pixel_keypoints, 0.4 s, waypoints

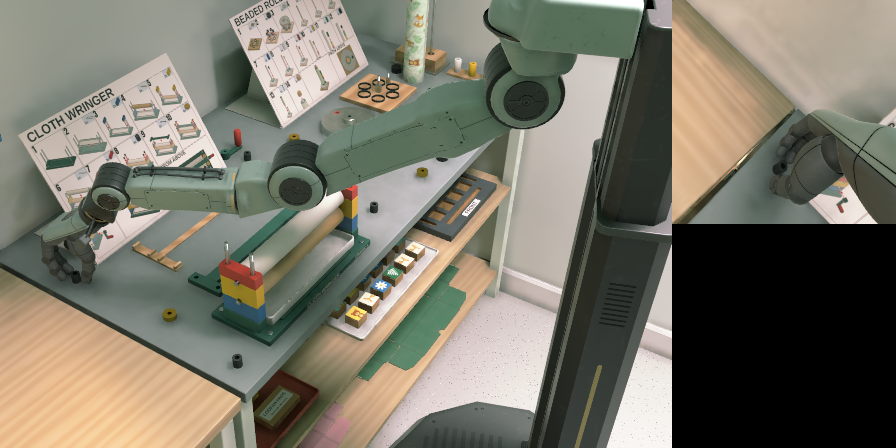R -522 98 1659, 0 79 61, -93 -22 29, 30, tips 19 31 149, 31 81 150, 8 80 149, -13 48 80. Base. Camera 1119, 0 -79 -62

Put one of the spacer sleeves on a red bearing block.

R228501500249575501232568499t500506500i500496500m500496500r500500500 B500500500
